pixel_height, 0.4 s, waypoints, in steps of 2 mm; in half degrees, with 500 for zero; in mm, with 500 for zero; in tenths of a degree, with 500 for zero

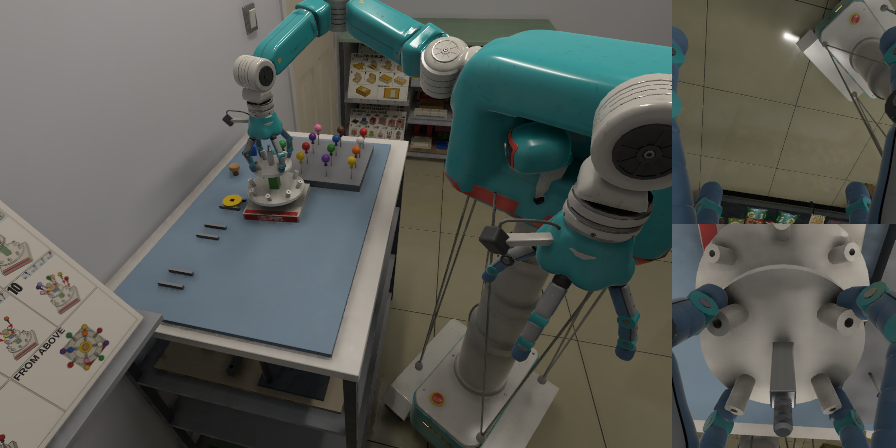R -182 474 819, 2 100 1, 80 -2 60, 84, tips 0 -50 123, 47 0 123, 0 48 123, -48 0 123. L 226 349 257, 0 100 0, -70 0 72, 126, tips 0 73 123, 73 0 123, 0 -73 123, -73 0 123. Base. Camera 1473, -3 64 76, 100 4 0

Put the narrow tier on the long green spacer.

R270159500500500500517t500490500i512500500m500511500r490500500 L550307562t500500500
